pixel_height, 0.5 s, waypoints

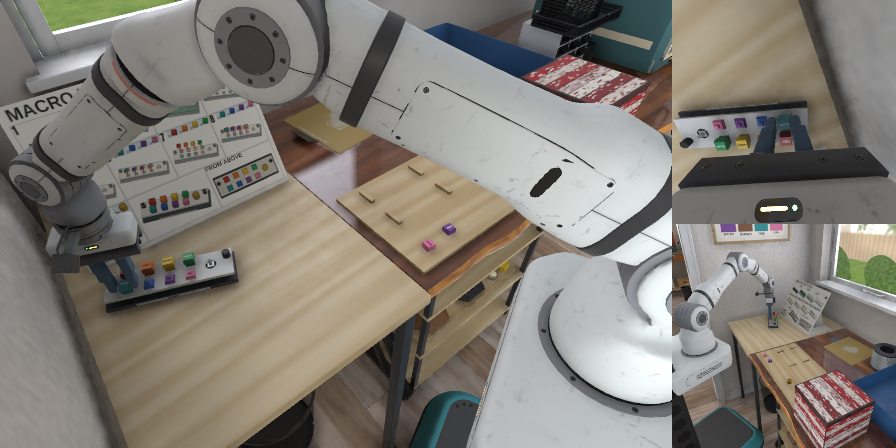R -364 527 422, -1 100 1, -96 -1 -27, 22. Base. Camera 577, -3 70 72, 100 4 0

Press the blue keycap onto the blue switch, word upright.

R142261072500500500506 B500500500
